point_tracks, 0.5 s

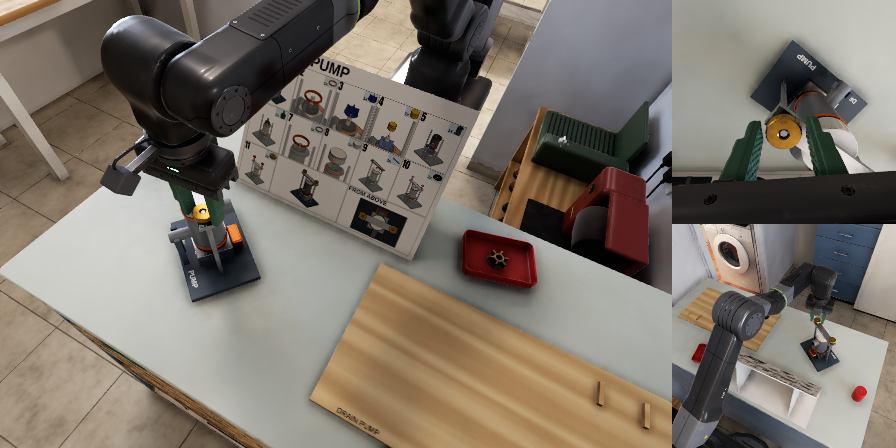R -190 -19 551, -9 59 80, -92 -35 16, 37. Base. Camera 646, 9 -59 -80
0: (182.1, 146.8, 0.455)
1: (219.3, 216.6, 0.547)
2: (184.2, 202.8, 0.556)
base: (0.000, 0.000, 0.000)

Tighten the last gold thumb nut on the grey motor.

0: (182.3, 146.7, 0.455)
1: (222.1, 204.7, 0.559)
2: (180.9, 214.6, 0.543)
